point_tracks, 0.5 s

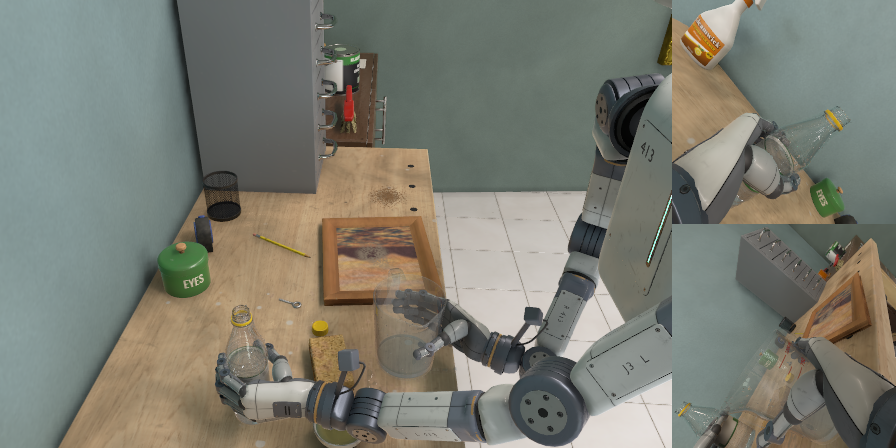R 121 166 968, -99 3 -11, -11 -57 81, 96, tips 15 -25 117, 21 111 120, 4 108 125, -13 107 122, -28 107 100. L -148 203 879, -57 -45 69, 82 -32 47, 41, tips 15 -13 124, 21 -71 125, 4 -68 126, -13 -72 122, -28 -81 109. Camera 755, -1 -84 -54
0: (474.4, 317.7, 0.981)
1: (413.7, 346.7, 0.921)
2: (399.2, 298.0, 1.015)
3: (0.015, -0.025, 0.117)
4: (0.021, 0.111, 0.120)
5: (0.004, 0.108, 0.125)
6: (-0.013, 0.107, 0.122)
7: (-0.028, 0.107, 0.100)
10: (277.6, 407.0, 0.796)
11: (256.2, 346.4, 0.893)
12: (220.5, 363.4, 0.865)
13: (0.015, -0.013, 0.124)
14: (0.021, -0.071, 0.125)
15: (0.004, -0.068, 0.126)
16: (-0.013, -0.072, 0.122)
17: (-0.028, -0.081, 0.109)

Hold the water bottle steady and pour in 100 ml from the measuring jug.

0: (474.6, 317.9, 0.981)
1: (413.9, 347.1, 0.921)
2: (399.3, 298.2, 1.015)
3: (0.015, -0.028, 0.113)
4: (0.021, 0.121, 0.115)
5: (0.005, 0.121, 0.116)
6: (-0.012, 0.122, 0.113)
7: (-0.028, 0.118, 0.091)
10: (277.8, 407.6, 0.796)
11: (270.8, 340.1, 0.905)
12: (205.0, 371.6, 0.853)
13: (0.015, 0.006, 0.124)
14: (0.021, -0.099, 0.125)
15: (0.004, -0.101, 0.125)
16: (-0.013, -0.099, 0.122)
17: (-0.028, -0.100, 0.105)
